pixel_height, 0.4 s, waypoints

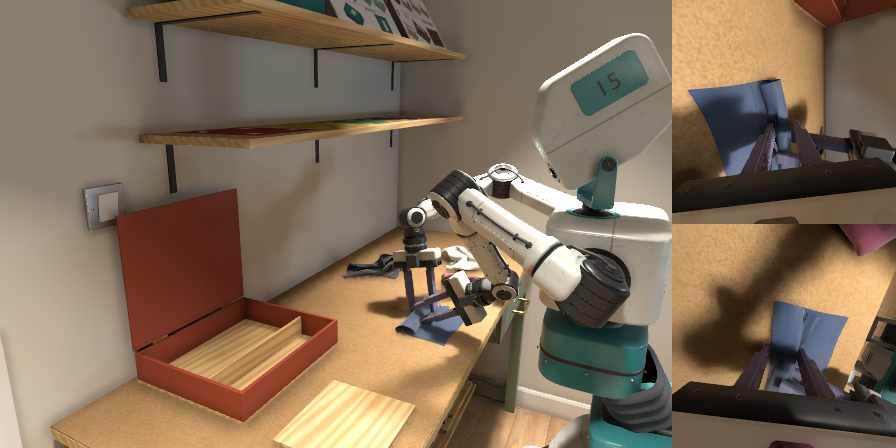R 244 572 1277, 12 97 -21, 85 -21 -49, 51. L 234 564 1224, -64 53 55, -46 -84 27, 34. Base. Camera 596, 0 25 97, 100 1 0

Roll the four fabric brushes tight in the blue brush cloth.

R422306024500500500500 L422312031500500499501 B500500500
